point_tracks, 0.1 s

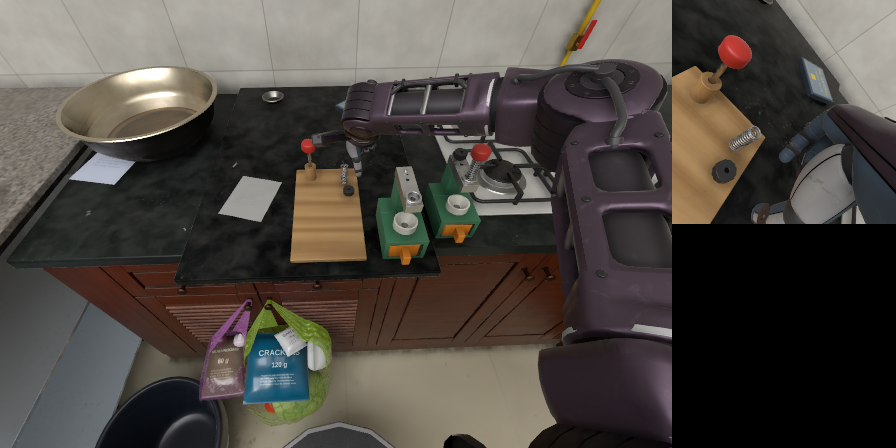R 44 -129 645, 11 64 76, -6 -76 64, 26, tips 13 12 104, 13 66 105, 5 36 62, -8 34 56, -18 33 50. Base. Head -11 50. Camera 539, 0 -64 -77
0: (352.2, 111.0, 0.553)
1: (356.9, 169.7, 0.630)
2: (354.7, 155.9, 0.660)
3: (0.013, 0.012, 0.104)
4: (0.013, 0.066, 0.105)
5: (0.005, 0.036, 0.062)
6: (-0.008, 0.034, 0.056)
7: (-0.018, 0.033, 0.050)
base: (0.000, 0.000, 0.000)
head: (-0.191, 0.874)

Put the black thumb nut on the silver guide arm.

0: (351.4, 114.2, 0.571)
1: (351.7, 171.4, 0.648)
2: (353.4, 157.7, 0.677)
5: (0.005, 0.036, 0.063)
6: (-0.008, 0.033, 0.055)
